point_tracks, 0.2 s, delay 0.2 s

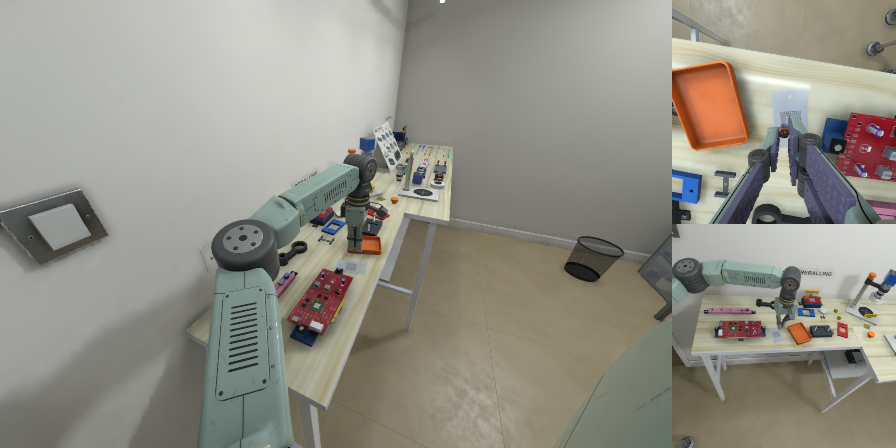R 61 64 734, 0 86 52, -27 50 -82, 9. Base. Camera 521, 0 -86 -52
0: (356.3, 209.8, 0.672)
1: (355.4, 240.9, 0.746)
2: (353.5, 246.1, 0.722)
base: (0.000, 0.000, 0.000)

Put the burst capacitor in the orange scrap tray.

0: (356.3, 209.7, 0.671)
1: (355.1, 241.5, 0.741)
2: (353.8, 245.2, 0.725)
base: (0.020, -0.067, 0.007)
